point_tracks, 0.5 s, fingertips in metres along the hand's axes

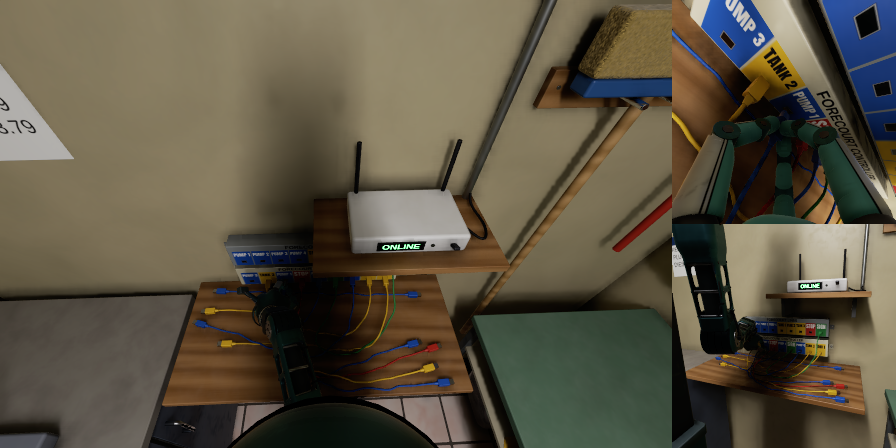R -157 194 867, 9 -25 96, 90 -39 -19, 6, tips 0 -15 151, 3 1 150, -14 8 151. Base. Camera 1733, 0 -68 -73
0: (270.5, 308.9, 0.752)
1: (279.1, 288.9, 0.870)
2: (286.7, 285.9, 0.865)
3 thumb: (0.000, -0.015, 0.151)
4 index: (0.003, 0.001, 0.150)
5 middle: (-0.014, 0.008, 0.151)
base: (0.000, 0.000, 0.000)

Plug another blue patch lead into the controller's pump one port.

0: (271.1, 305.3, 0.758)
1: (280.4, 285.8, 0.876)
2: (286.2, 283.5, 0.872)
3 thumb: (-0.001, 0.003, 0.140)
4 index: (-0.004, -0.004, 0.145)
5 middle: (0.003, -0.009, 0.137)
